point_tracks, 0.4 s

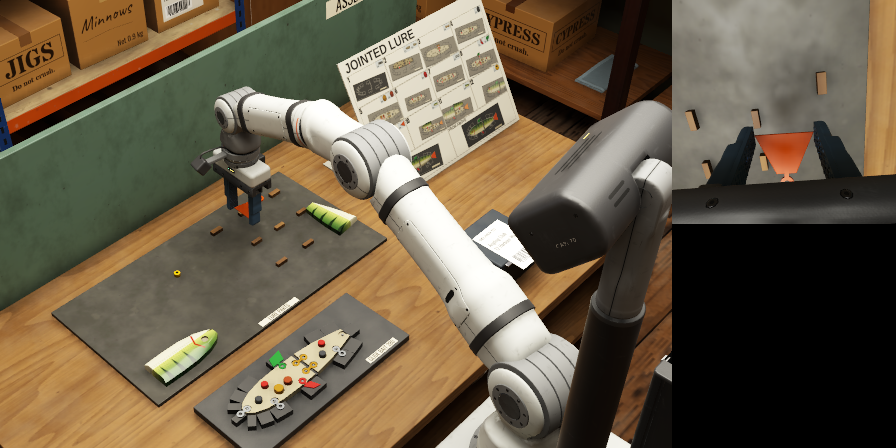R -174 -26 1916, -3 77 64, -70 -47 53, 53. Base. Camera 1312, 0 -75 -66
0: (240.2, 157.5, 1.839)
1: (255.1, 218.1, 1.897)
2: (229.8, 200.1, 1.936)
base: (0.000, 0.000, 0.000)

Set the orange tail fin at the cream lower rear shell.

0: (266.8, 171.6, 1.792)
1: (263.2, 235.9, 1.843)
2: (262.7, 210.6, 1.896)
